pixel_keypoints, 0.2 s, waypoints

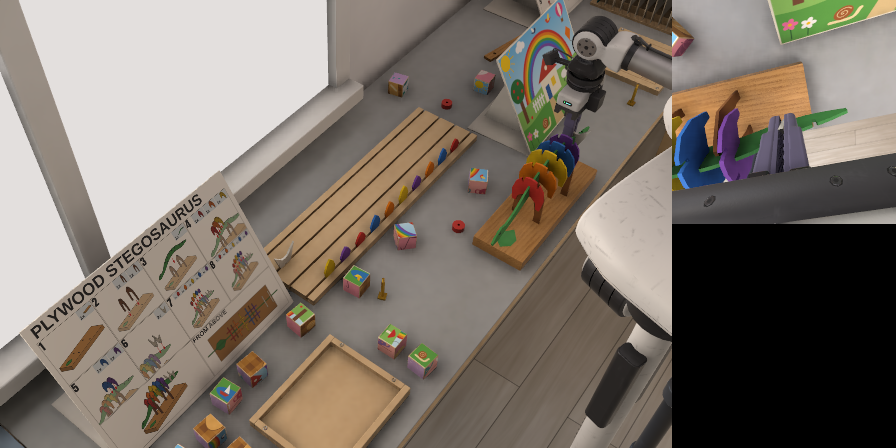R 479 -194 1622, 1 66 75, 62 -59 51, 3. Base. Camera 1232, -1 -66 -75

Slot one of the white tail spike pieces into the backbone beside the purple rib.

R743291502728363503733356501
